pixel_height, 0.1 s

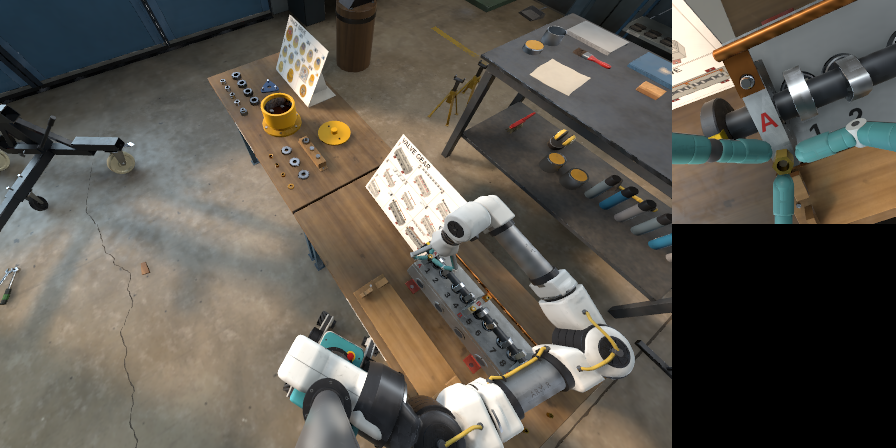R 316 846 281, 0 100 1, -35 0 -94, 20, tips 0 -16 167, 14 8 167, -15 8 167. Base. Camera 1016, 0 90 44, 100 1 0

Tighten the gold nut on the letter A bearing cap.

R427258170500423500501t500500500i500500500m500500500 B500500500
